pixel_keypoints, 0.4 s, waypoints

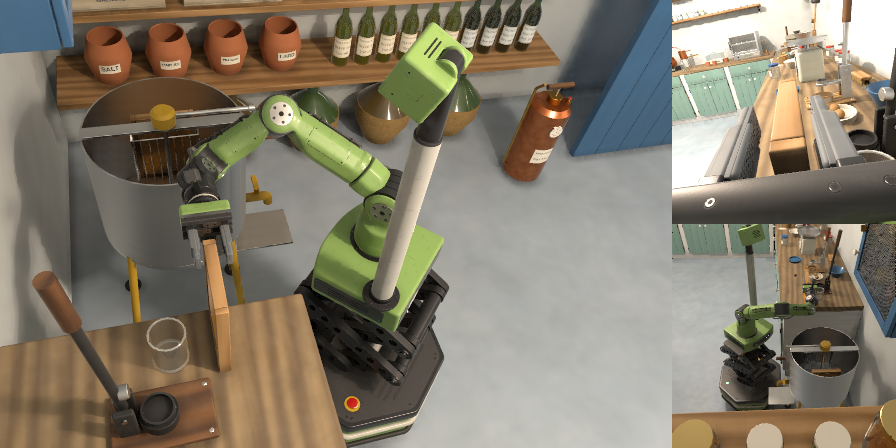R -224 60 1138, 27 71 -65, -96 14 -26, 46. Camera 2001, 11 -63 -77

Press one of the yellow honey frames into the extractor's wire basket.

R370472457397559496361568496
